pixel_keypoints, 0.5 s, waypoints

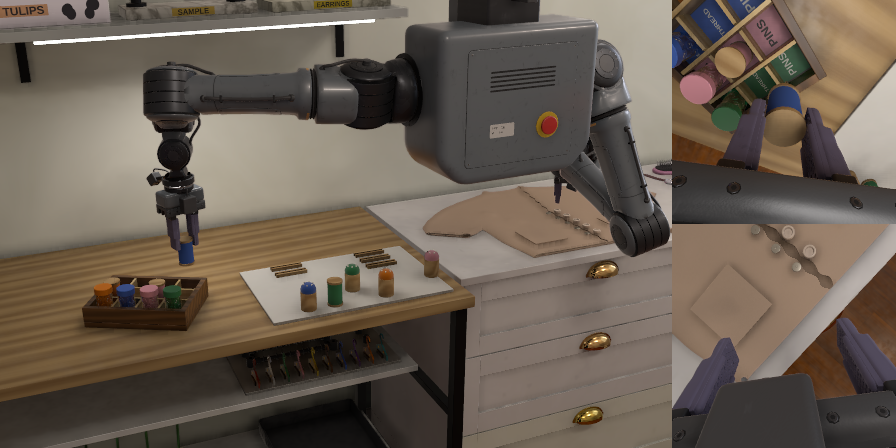R 619 -66 2056, 17 66 73, 95 8 -29, 94. L -338 39 1805, 3 94 35, 78 -24 57, 35. Camera 812, -2 -94 -35

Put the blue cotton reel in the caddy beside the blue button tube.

R743409500717457500764462500 L290457490307530489286538491
